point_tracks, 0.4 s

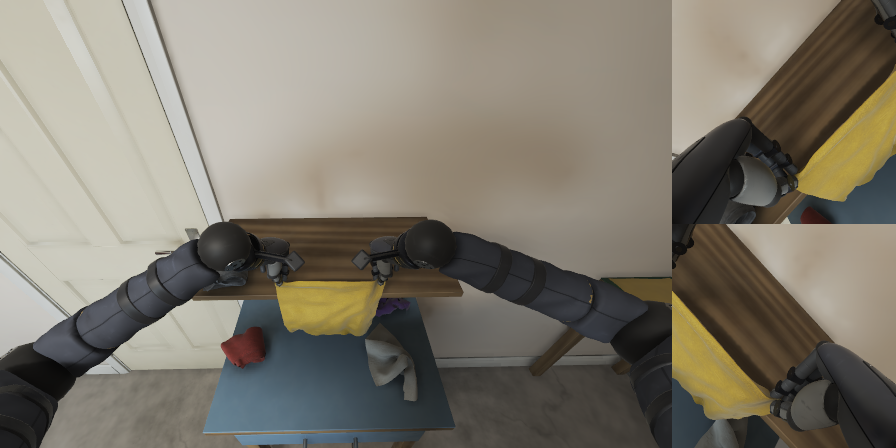R 98 119 590, -1 77 64, -27 -61 74, 0, tips 14 37 125, 21 49 125, 4 48 126, -12 47 122, -28 49 109. L -125 120 587, 0 77 64, -25 62 -74, 0, tips 15 -38 125, 21 -51 126, 4 -51 126, -12 -47 122, -28 -49 109. Base. Head 0 38. Camera 1639, 0 -79 -62
0: (384.8, 236.2, 0.513)
1: (379.7, 278.7, 0.582)
2: (376.3, 272.0, 0.597)
3: (0.014, 0.037, 0.125)
4: (0.021, 0.049, 0.125)
5: (0.004, 0.048, 0.126)
6: (-0.012, 0.047, 0.122)
7: (-0.028, 0.049, 0.109)
10: (271.5, 237.3, 0.510)
11: (278.0, 279.7, 0.579)
12: (281.6, 272.8, 0.594)
13: (0.015, -0.038, 0.125)
14: (0.021, -0.051, 0.126)
15: (0.004, -0.051, 0.126)
16: (-0.012, -0.047, 0.122)
17: (-0.028, -0.049, 0.109)
base: (0.000, 0.000, 0.000)
head: (-0.002, 0.664)

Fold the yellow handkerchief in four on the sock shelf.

0: (381.7, 225.2, 0.544)
1: (377.3, 267.0, 0.613)
2: (374.1, 260.9, 0.628)
3: (0.017, 0.052, 0.120)
4: (0.020, 0.041, 0.122)
5: (0.005, 0.044, 0.124)
10: (275.0, 226.2, 0.541)
11: (280.8, 268.0, 0.610)
12: (284.1, 261.8, 0.625)
13: (0.016, -0.052, 0.120)
14: (0.020, -0.042, 0.122)
15: (0.004, -0.047, 0.124)
16: (-0.012, -0.046, 0.122)
head: (0.000, 0.663)
